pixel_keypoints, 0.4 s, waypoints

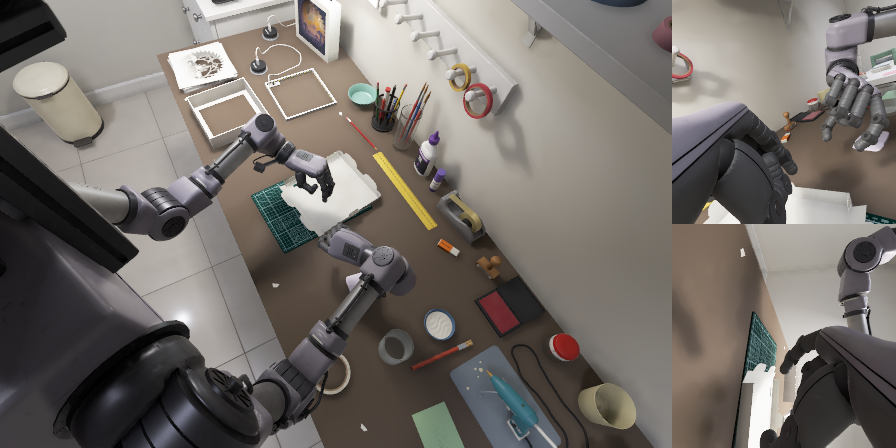R 11 32 934, -8 -40 92, -98 -15 -15, 41, tips 15 8 118, 24 84 119, 5 44 74, -11 40 66, -27 38 59. L -37 -74 962, 34 77 54, -87 5 48, 0, tips 21 -44 80, 21 -54 126, 5 -52 123, -11 -40 66, -27 -37 60. Base. Camera 914, 5 -46 -88

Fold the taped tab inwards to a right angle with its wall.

done
